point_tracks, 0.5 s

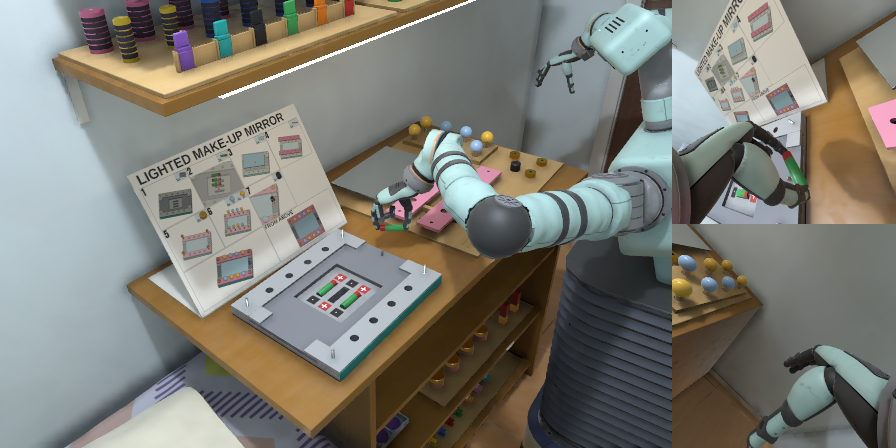R 630 -395 1639, 5 83 56, -74 -35 58, 81, tips 13 -10 103, 18 89 104, 3 90 105. L 116 2 1202, 5 83 56, 100 -2 -7, 30, tips 12 -9 105, 13 -67 105, 6 -37 53. Base. Camera 754, -5 -83 -56
0: (561.3, 43.7, 1.572)
1: (571.2, 89.3, 1.610)
2: (537.6, 82.1, 1.668)
3: (0.013, -0.010, 0.103)
4: (0.018, 0.089, 0.104)
5: (0.003, 0.090, 0.105)
10: (390.0, 174.3, 1.134)
11: (401.9, 223.7, 1.200)
12: (378.0, 224.2, 1.203)
13: (0.012, -0.009, 0.105)
14: (0.013, -0.067, 0.105)
15: (0.006, -0.037, 0.053)
base: (0.000, 0.000, 0.000)

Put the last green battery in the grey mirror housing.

0: (561.3, 43.7, 1.572)
1: (571.2, 89.3, 1.609)
2: (537.5, 82.1, 1.668)
10: (346.2, 210.8, 1.050)
11: (355.3, 258.5, 1.125)
12: (341.4, 266.1, 1.108)
13: (0.014, -0.021, 0.104)
14: (0.014, -0.055, 0.105)
15: (0.006, -0.038, 0.053)
